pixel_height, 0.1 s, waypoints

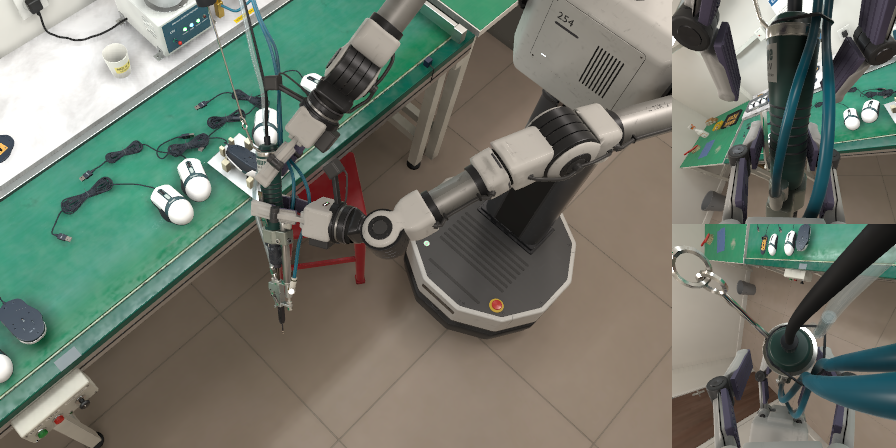R -69 985 579, -58 69 -44, 30 68 67, 70. L -78 1031 544, -90 25 37, 44 62 65, 43. Camera 1532, 3 90 44, 100 -4 0

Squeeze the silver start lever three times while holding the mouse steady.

R272173548500500501500 L267206503500500501497
